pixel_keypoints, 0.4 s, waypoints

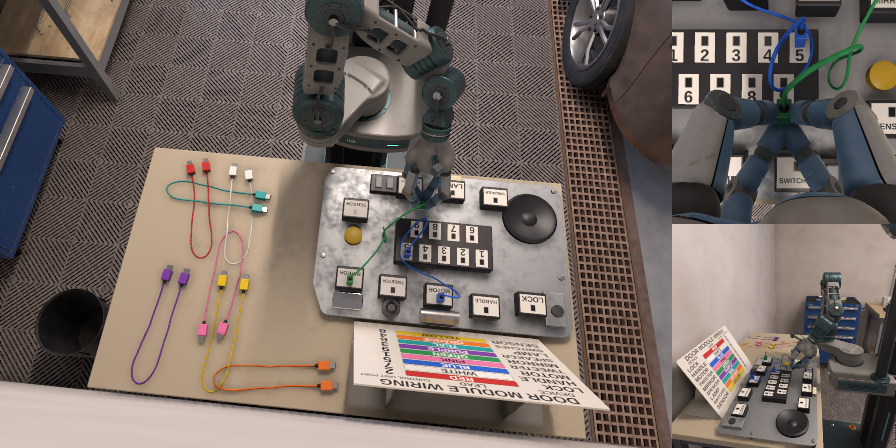R 197 -58 1060, -5 79 62, -65 -49 58, 9, tips 0 -19 156, 18 0 156, 0 10 153, -10 0 152. Base. Camera 1074, 1 -38 -93

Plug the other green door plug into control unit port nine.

R593414490587485493581479488t500512494i480499489m500489493r511500494 B500500500
